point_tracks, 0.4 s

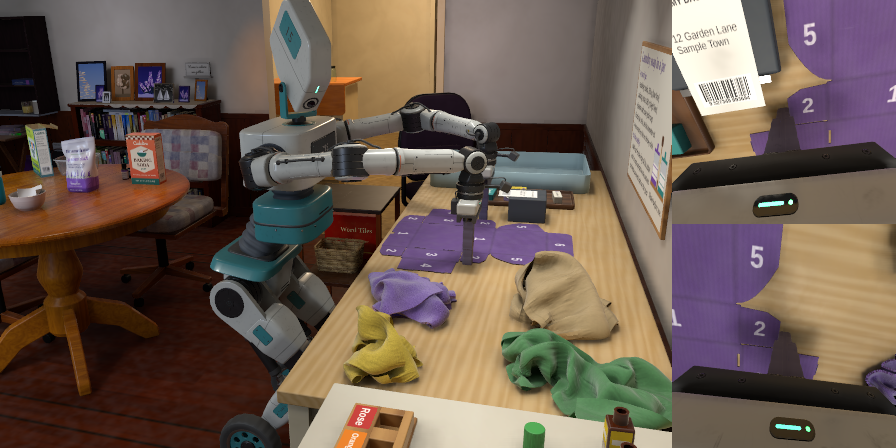R 337 91 1605, 3 95 31, -32 30 -90, 0. L 459 -26 1951, 4 95 32, -32 31 -90, 0. Base. Camera 609, -3 -95 -31
0: (468.4, 213.8, 1.568)
1: (467.1, 257.2, 1.614)
2: (466.1, 260.0, 1.596)
10: (483.9, 177.2, 1.913)
11: (482.0, 215.6, 1.942)
12: (482.7, 213.7, 1.960)
base: (0.000, 0.000, 0.000)

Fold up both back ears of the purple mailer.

0: (469.4, 202.1, 1.567)
1: (468.2, 245.8, 1.613)
2: (467.2, 248.5, 1.595)
10: (484.0, 168.6, 1.895)
11: (482.1, 207.6, 1.924)
12: (482.8, 205.7, 1.942)
